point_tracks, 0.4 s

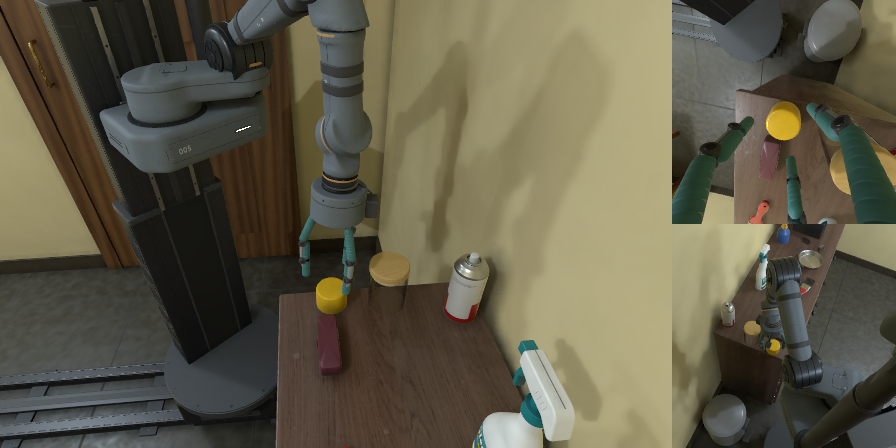R -7 99 817, -6 84 54, 52 -43 74, 93. Base. Camera 667, -1 -78 -62
0: (335.6, 222.0, 0.752)
1: (316.4, 287.0, 0.776)
2: (345.6, 258.0, 0.859)
base: (0.000, 0.000, 0.000)

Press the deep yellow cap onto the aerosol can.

0: (335.1, 236.8, 0.767)
1: (316.2, 300.1, 0.790)
2: (344.9, 270.4, 0.873)
